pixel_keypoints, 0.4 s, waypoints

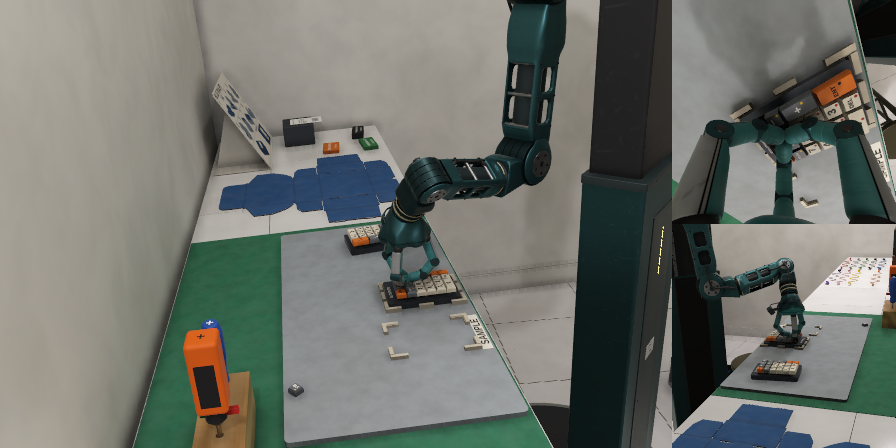R 139 116 1294, 9 92 39, 57 28 -78, 1, tips 0 -8 134, 8 5 134, -7 4 134. Base. Camera 663, -9 -91 -39

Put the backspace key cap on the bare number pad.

R548495454546578460558587451t500490503i507504502m492504502
